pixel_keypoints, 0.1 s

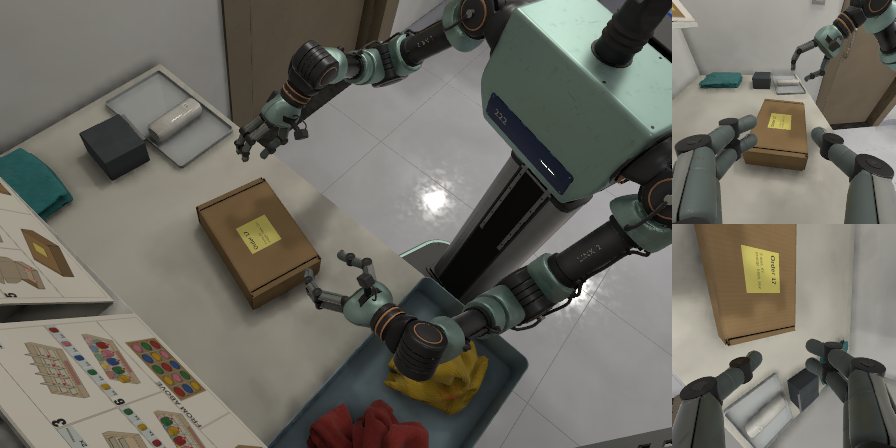R -176 -156 1072, -58 66 47, -57 8 -82, 47, tips 0 -33 145, 12 32 147, -12 32 147. L -15 82 912, -63 -50 60, 77 -50 40, 59, tips 0 39 146, 12 -37 146, -12 -37 146. Base. Camera 1080, 12 -50 -86

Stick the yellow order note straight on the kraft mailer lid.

done
